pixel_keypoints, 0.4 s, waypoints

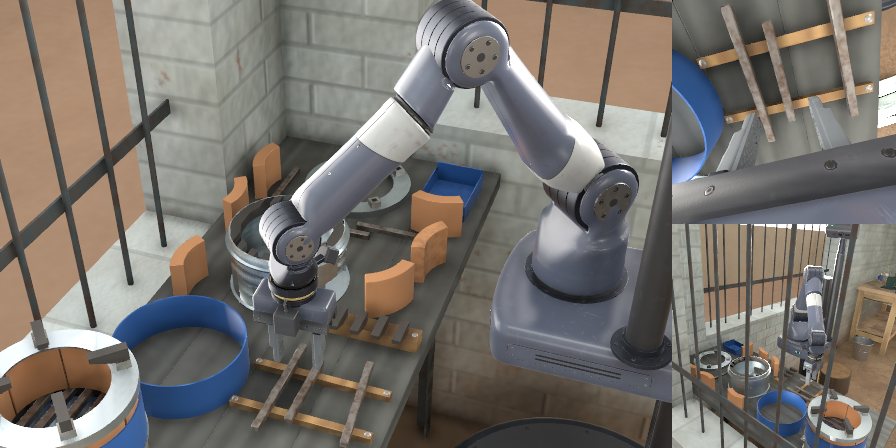R -56 195 1408, 3 82 58, 95 15 -26, 50. Base. Camera 1073, -2 -82 -57

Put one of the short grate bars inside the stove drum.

R455612499437697500481712498 B500500500
